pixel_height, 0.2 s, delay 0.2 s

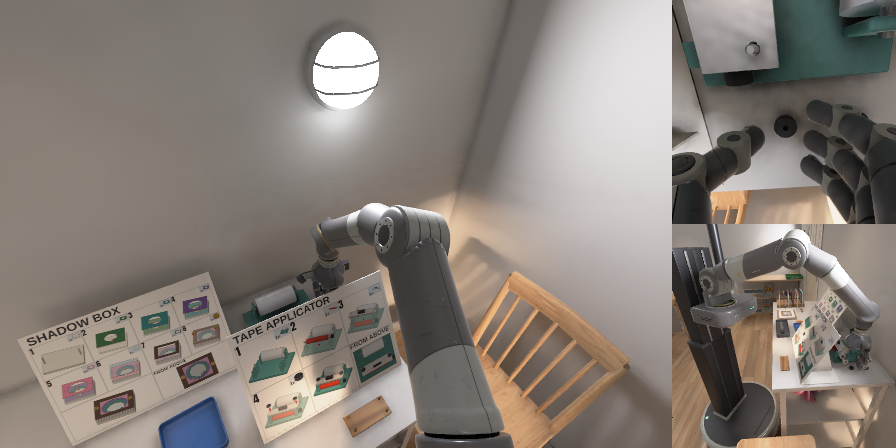R -21 888 682, 0 100 0, -36 0 93, 36, tips 0 -31 176, 30 28 178, 0 29 178, -30 29 178. Base. Camera 936, 0 64 77, 100 0 0

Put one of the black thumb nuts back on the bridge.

R329301024500500500499t500500500i500501500m500501500r500501500 B500500500
